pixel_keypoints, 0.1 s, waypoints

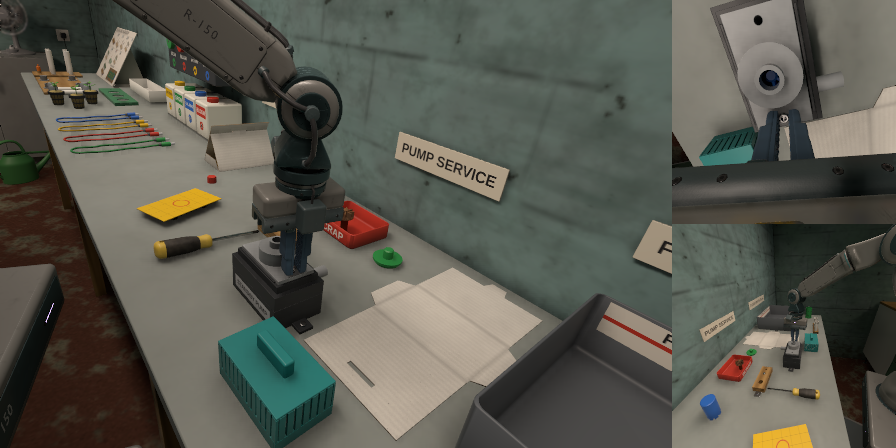R -59 56 541, -12 86 49, 86 -15 48, 9. Base. Camera 400, 10 -88 -46

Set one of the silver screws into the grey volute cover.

R464439494451557499464552490 B501500500
